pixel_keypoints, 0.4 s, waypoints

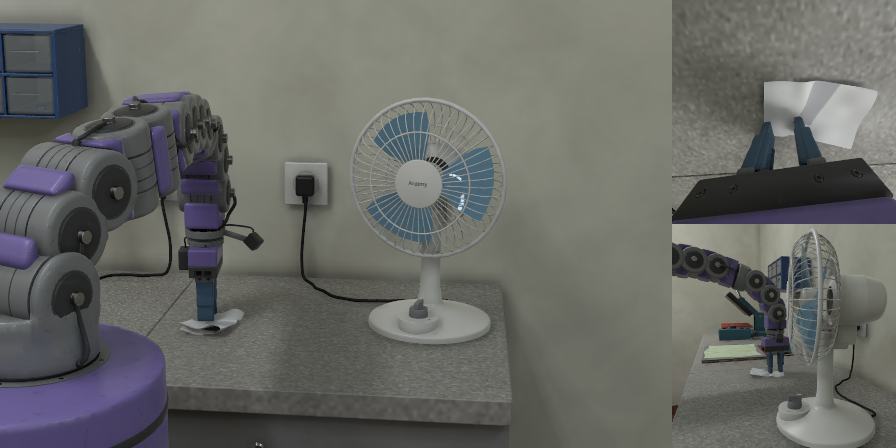R -227 153 1971, 0 97 24, -1 24 -97, 30. Base. Camera 638, 0 -97 -24

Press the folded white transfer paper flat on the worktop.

R370503493374591504367615483 B500500500
